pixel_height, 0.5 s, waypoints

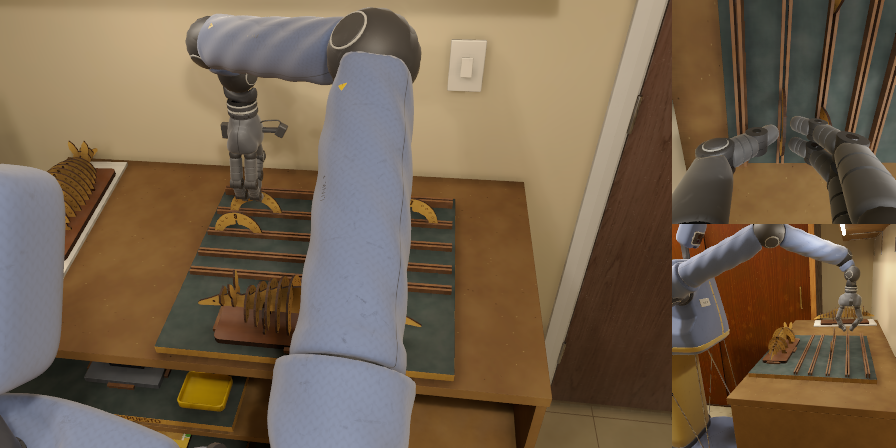R -208 814 1081, 0 100 -7, -16 -7 -99, 13, tips 0 -19 176, 15 17 178, -15 17 178. Base. Camera 905, -2 65 76, 100 4 0

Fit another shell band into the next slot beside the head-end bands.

R252187092500499500491t500504500i500496500m500496500 B500500500
